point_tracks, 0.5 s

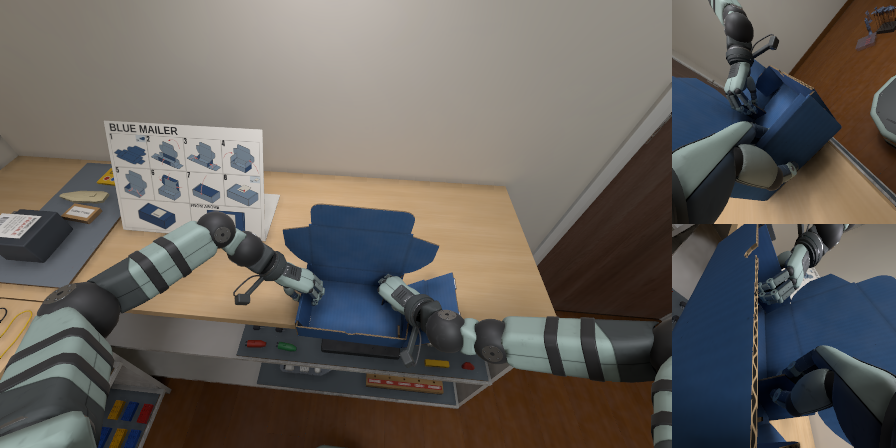R 121 167 723, 3 23 97, -69 -70 19, 0, tips 10 33 103, 17 45 106, 3 47 105, -11 49 103. L -78 179 726, 4 67 74, -100 -2 7, 16, tips 13 -36 102, 18 -64 105, 4 -65 104, -11 -65 102. Base. Head 6 49. Camera 1510, 0 -66 -75
0: (395.0, 294.0, 0.606)
1: (389.9, 297.6, 0.721)
2: (383.6, 291.2, 0.725)
3: (0.010, 0.033, 0.103)
4: (0.017, 0.045, 0.106)
5: (0.003, 0.047, 0.105)
6: (-0.011, 0.049, 0.103)
10: (295.3, 270.5, 0.638)
11: (294.3, 298.7, 0.728)
12: (309.6, 299.4, 0.725)
13: (0.013, -0.036, 0.102)
14: (0.018, -0.064, 0.105)
15: (0.004, -0.065, 0.104)
16: (-0.011, -0.065, 0.102)
base: (0.000, 0.000, 0.000)
head: (0.105, 0.847)

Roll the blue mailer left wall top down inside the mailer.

0: (394.8, 293.7, 0.604)
1: (392.5, 300.3, 0.718)
2: (380.3, 287.9, 0.725)
3: (0.012, 0.022, 0.104)
4: (0.017, 0.058, 0.105)
5: (0.003, 0.054, 0.105)
6: (-0.011, 0.056, 0.103)
10: (295.7, 270.3, 0.636)
11: (298.4, 298.6, 0.726)
12: (306.8, 299.0, 0.725)
13: (0.015, -0.058, 0.091)
14: (0.017, -0.045, 0.100)
15: (0.003, -0.058, 0.103)
16: (-0.010, -0.058, 0.100)
base: (0.000, 0.000, 0.001)
